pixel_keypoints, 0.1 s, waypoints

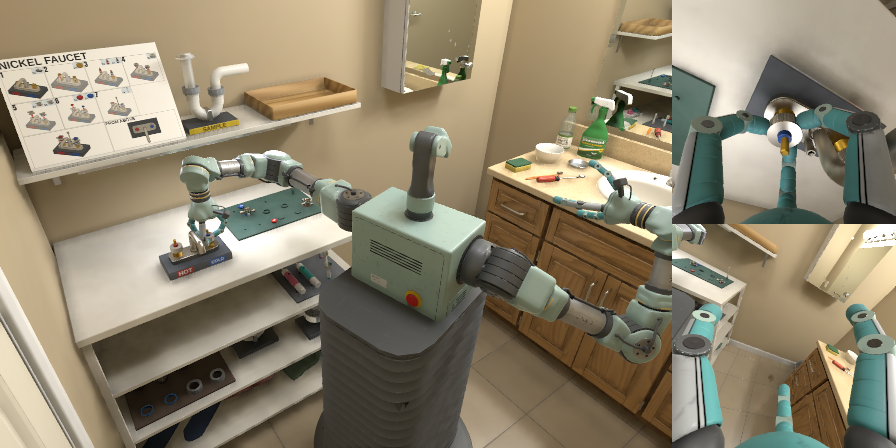R 635 -81 1174, -52 -37 77, 85 -25 45, 142, tips 0 -82 147, 71 41 147, -71 41 147. L -401 49 1418, 2 84 53, 6 53 -84, 31, tips 0 24 132, 15 -17 132, -24 -6 132. Base. Camera 861, -1 -84 -54

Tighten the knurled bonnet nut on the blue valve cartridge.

R785476500720463500757442500 L366473500371530497375514504t500507500i507497500m496496500 B500500500
